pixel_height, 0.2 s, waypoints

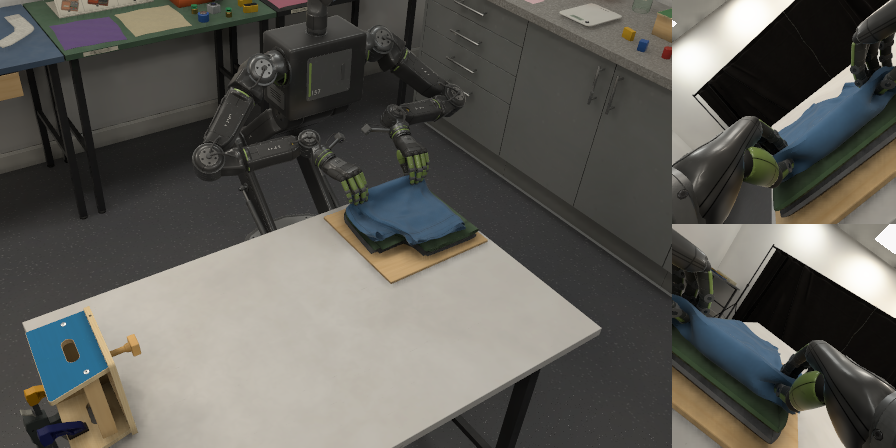R 130 1235 1704, 43 82 -37, 58 -57 -58, 3, tips 17 41 123, 19 60 126, 3 57 125, -13 53 122, -28 53 109. L 285 1238 1810, 18 83 -53, -32 56 77, 3, tips 17 -41 123, 20 -60 126, 4 -58 125, -13 -53 122, -28 -53 110. Base. Camera 1315, 3 62 79, 100 -5 0

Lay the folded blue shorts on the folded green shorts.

R359198073502500502497t502526487i501482493m501492496r501498500 L409180070501500500497t502475488i500520492m501507496r500502499l500500500 B500500500
